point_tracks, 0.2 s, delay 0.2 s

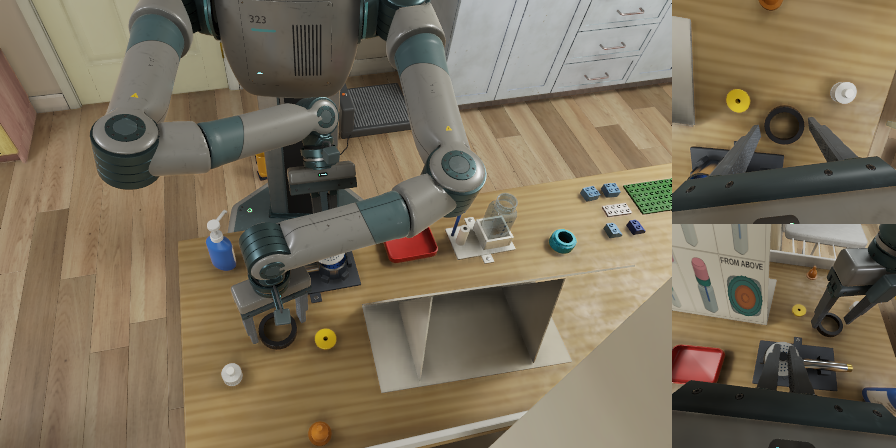R -14 45 1021, 10 96 27, -98 13 -12, 14. L -114 196 979, -2 60 80, -89 35 -29, 89. Camera 933, 2 -60 -80
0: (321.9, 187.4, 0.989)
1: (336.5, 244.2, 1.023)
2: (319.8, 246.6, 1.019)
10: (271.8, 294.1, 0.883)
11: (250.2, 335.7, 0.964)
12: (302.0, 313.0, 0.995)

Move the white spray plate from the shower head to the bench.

0: (285.4, 172.1, 1.005)
1: (286.5, 230.1, 1.037)
2: (276.8, 229.0, 1.038)
10: (312.0, 244.3, 0.894)
11: (281.7, 282.6, 0.970)
12: (316.4, 290.7, 0.977)
